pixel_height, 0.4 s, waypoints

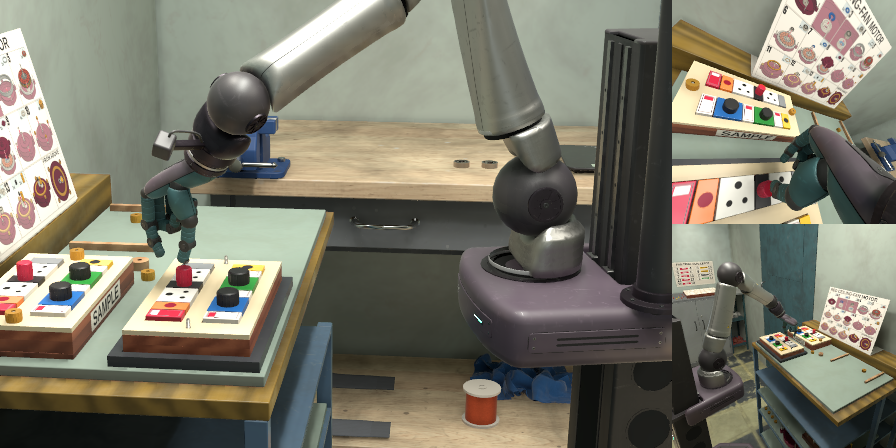R -216 443 1342, 0 100 0, -80 0 60, 16, tips 15 25 124, 15 69 126, 7 44 74, -10 41 66, -22 39 60. Base. Camera 547, 0 29 96, 100 0 0

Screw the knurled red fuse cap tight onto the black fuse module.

R171259090500499500499t500500500i499500499m500500500r500500499l501500499 B500500500
